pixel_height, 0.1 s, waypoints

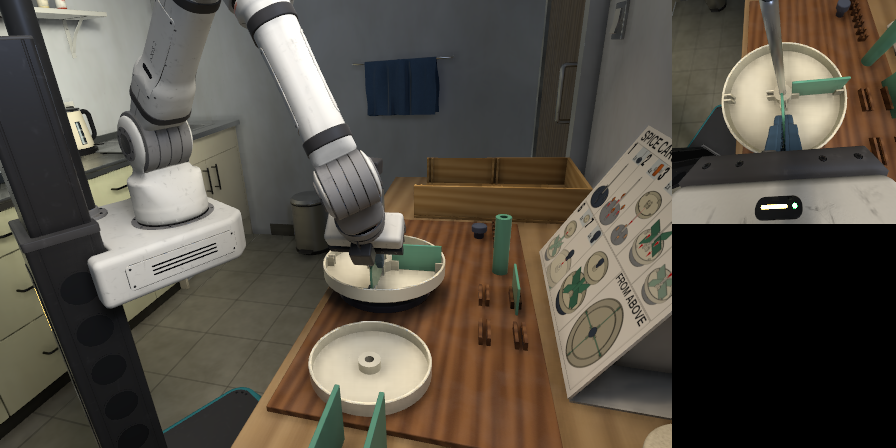R 41 326 631, 17 78 60, 96 0 -28, 3. Base. Camera 428, -3 38 93, 100 8 0

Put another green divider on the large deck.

R375262095500500500497 B500500500
